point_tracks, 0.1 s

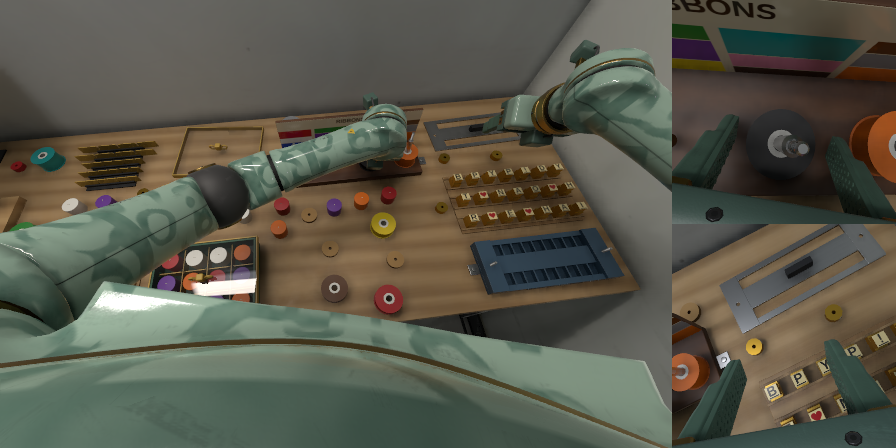R 341 -188 526, 7 -15 99, 99 12 -5, 65. L 88 -171 663, 3 -8 100, 100 5 -3, 72. Base. Camera 568, 0 -43 -90
0: (551.0, 112.1, 0.408)
1: (484.9, 125.8, 0.528)
2: (528.8, 130.0, 0.524)
10: (376.1, 143.8, 0.543)
11: (388.6, 155.1, 0.662)
12: (351.7, 153.7, 0.664)
base: (0.000, 0.000, 0.000)

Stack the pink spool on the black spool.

0: (551.0, 112.1, 0.407)
1: (484.9, 125.8, 0.528)
2: (528.8, 130.0, 0.523)
10: (379.3, 128.7, 0.506)
11: (391.9, 143.6, 0.624)
12: (352.8, 142.1, 0.626)
